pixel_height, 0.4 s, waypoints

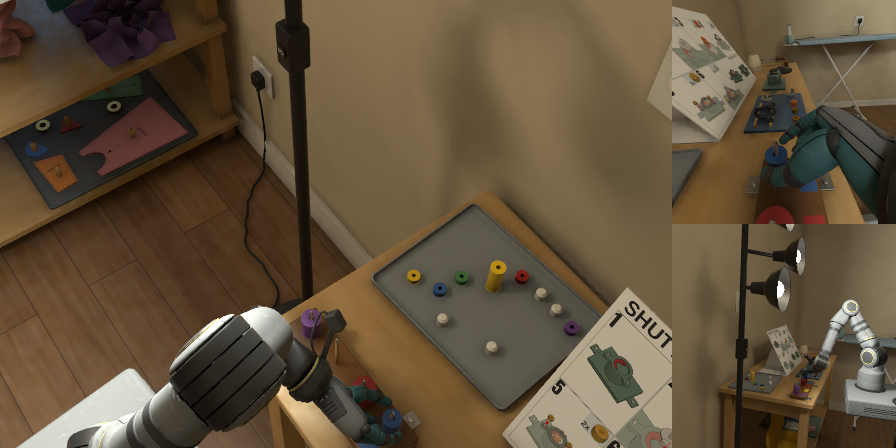R 74 1147 465, 72 66 19, 25 0 -97, 23, tips 13 14 104, 13 64 105, 5 36 62. Base. Camera 1214, 0 83 56, 100 0 0

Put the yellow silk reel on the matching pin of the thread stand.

R415371103500489500501t500500500i500499500m500500500 B500500500
